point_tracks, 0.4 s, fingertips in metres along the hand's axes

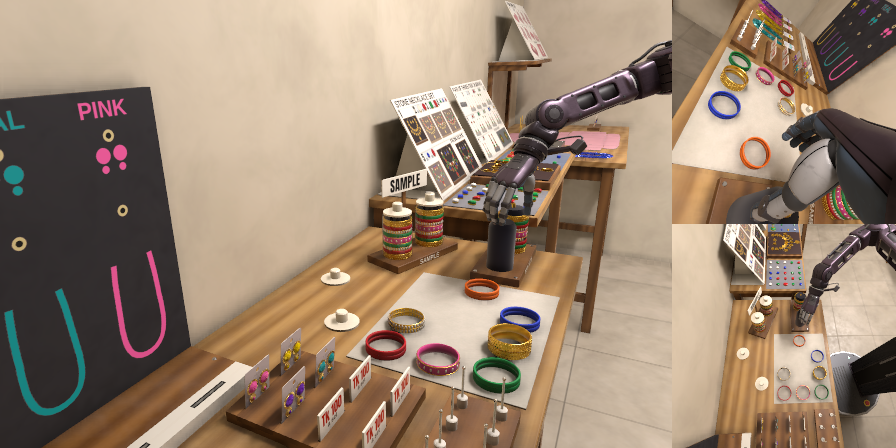R 350 -18 962, 4 94 33, -82 22 -53, 73, tips 13 -4 104, 18 82 105, 3 82 106, -10 83 102, -23 82 89. Base. Camera 454, -4 -95 -32
0: (518.2, 153.4, 0.923)
1: (527.5, 209.0, 0.987)
2: (498.0, 218.9, 0.937)
3 thumb: (0.013, -0.004, 0.104)
4 index: (0.018, 0.082, 0.105)
5 middle: (0.003, 0.082, 0.106)
6 ring: (-0.010, 0.083, 0.102)
7 little: (-0.023, 0.082, 0.089)
base: (0.000, 0.000, 0.000)

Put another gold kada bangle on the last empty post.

0: (517.8, 178.9, 0.842)
1: (528.1, 237.9, 0.906)
2: (495.8, 250.3, 0.856)
5 middle: (0.003, 0.083, 0.105)
7 little: (-0.023, 0.083, 0.089)
